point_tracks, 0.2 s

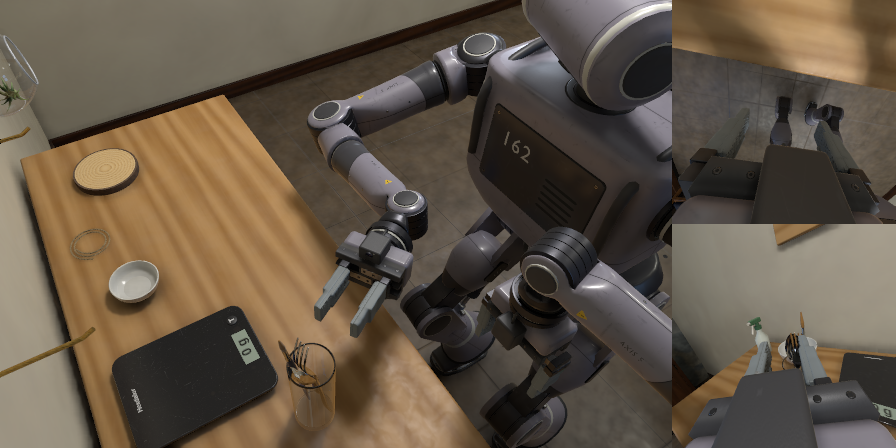R 5 115 673, -49 61 -62, -87 -34 35, 40. L 240 180 732, 0 66 75, -50 -64 57, 94. Camera 787, 0 -66 -75
0: (380.2, 252.7, 0.747)
1: (360.1, 324.5, 0.662)
2: (318.0, 305.2, 0.683)
10: (534.4, 306.5, 0.642)
11: (482.6, 323.2, 0.765)
12: (540.5, 388.8, 0.699)

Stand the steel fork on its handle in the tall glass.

0: (386.3, 227.6, 0.762)
1: (367.3, 294.5, 0.677)
2: (325.9, 276.5, 0.698)
10: (534.5, 306.4, 0.643)
11: (482.7, 323.1, 0.765)
12: (540.6, 388.7, 0.699)
